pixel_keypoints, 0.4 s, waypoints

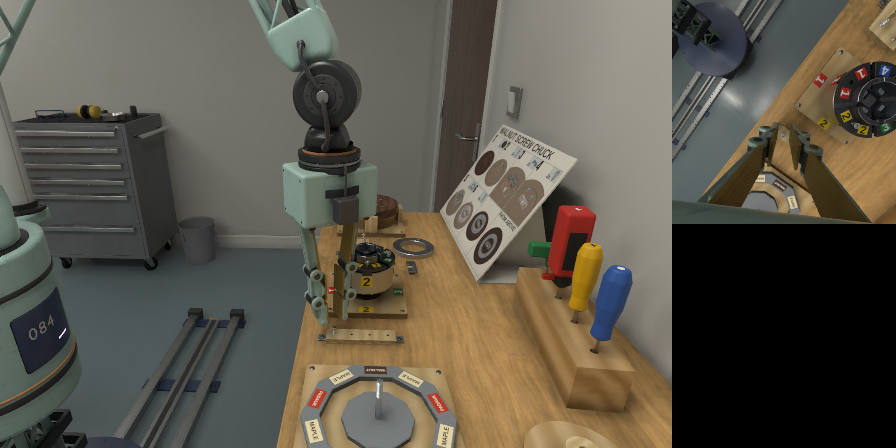R -9 136 692, 0 93 38, 89 -17 42, 23. Camera 432, 0 -93 -38

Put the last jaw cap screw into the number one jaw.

R493537509484638510504629507
